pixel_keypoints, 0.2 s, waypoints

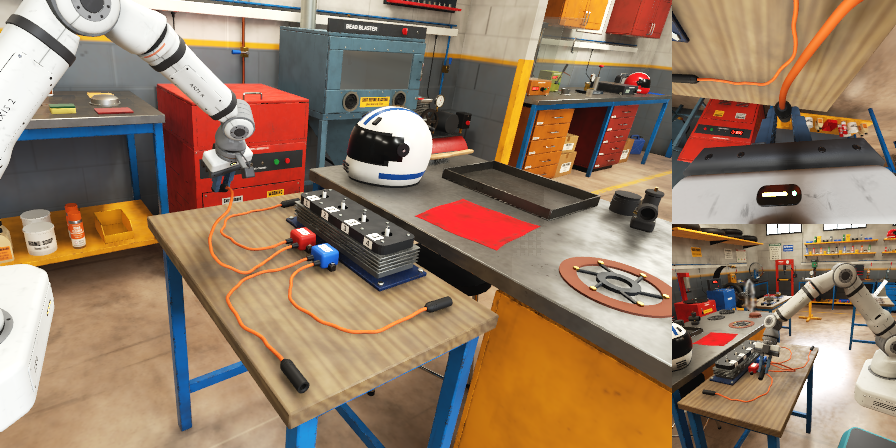R -293 -100 1133, -34 57 75, -72 35 -60, 21. Base. Camera 530, 8 -91 -41

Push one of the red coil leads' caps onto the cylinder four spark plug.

R407367479405423471399427480 B500500500
